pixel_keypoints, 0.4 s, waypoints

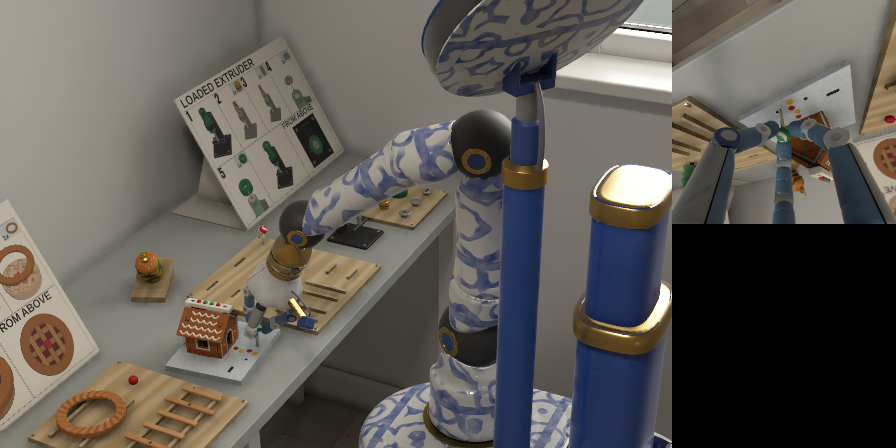R -132 170 1878, -33 67 66, -94 -17 -29, 13, tips 0 -15 146, 13 7 146, -12 7 146. Base. Camera 1085, -4 -88 -48

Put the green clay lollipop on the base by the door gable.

R438574505425646503414643505t500507497i491494495m511494494 B500500500
